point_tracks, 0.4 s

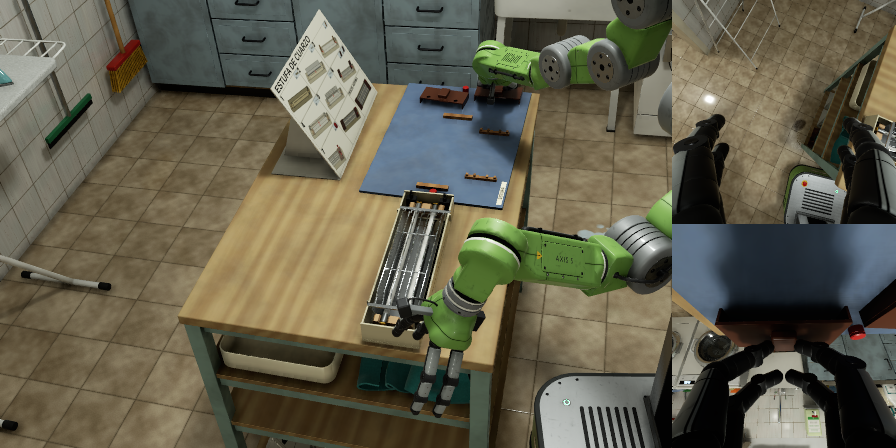R 461 -403 2215, 29 4 96, -95 -13 29, 21, tips 18 -18 146, 18 19 146, -18 9 143, -18 -9 143. L 126 222 1214, -35 74 58, -13 -65 75, 126, tips 18 74 147, 18 -74 147, -18 -74 147, -18 74 147. Base. Camera 1246, -10 -75 -65
0: (494.6, 70.4, 2.101)
1: (506.0, 80.5, 2.209)
2: (491.3, 79.4, 2.221)
3: (0.018, -0.018, 0.146)
4: (0.018, 0.019, 0.146)
5: (-0.018, 0.009, 0.143)
6: (-0.018, -0.009, 0.143)
10: (450.4, 314.9, 1.144)
11: (407.6, 331.1, 1.269)
12: (426.9, 405.9, 1.160)
13: (0.018, 0.074, 0.147)
14: (0.018, -0.074, 0.147)
15: (-0.018, -0.074, 0.147)
16: (-0.018, 0.074, 0.147)
base: (0.000, 0.000, 0.000)

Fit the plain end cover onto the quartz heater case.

0: (494.6, 64.6, 2.088)
1: (503.3, 74.8, 2.199)
2: (493.7, 74.1, 2.207)
3: (0.018, -0.008, 0.143)
4: (0.018, 0.006, 0.142)
5: (-0.018, 0.006, 0.142)
6: (-0.018, -0.006, 0.142)
10: (450.2, 314.8, 1.145)
11: (407.5, 330.9, 1.269)
12: (426.7, 405.7, 1.160)
